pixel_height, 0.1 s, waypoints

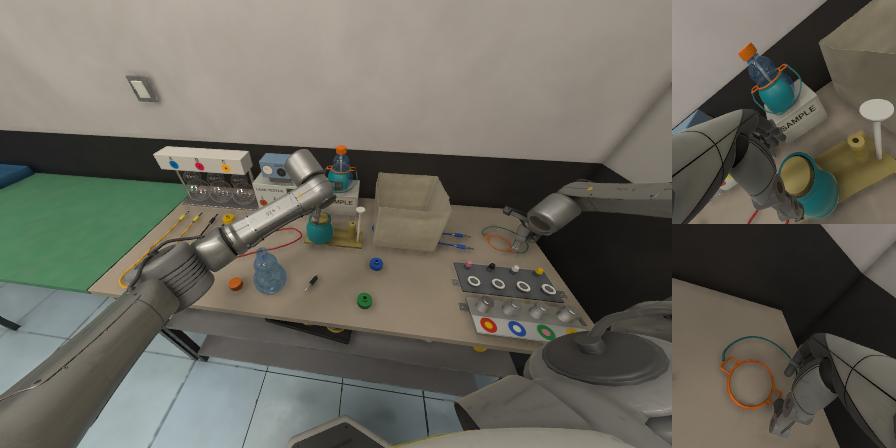R 622 573 528, 0 100 0, 74 0 67, 22, tips 15 24 122, 17 78 123, 7 47 80, -11 43 71. L -52 471 595, 0 100 0, -10 0 -99, 92, tips 10 3 134, 25 -105 136, 6 -105 135, -11 -106 131. Base. Head -18 42. Camera 602, 0 67 74, 100 0 0

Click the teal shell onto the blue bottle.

R515246021500500500499t499500500i500500500m500500500r500500500 L320208131500500500501t500500500i500500500m500500500r500500500 B500500500 E504499
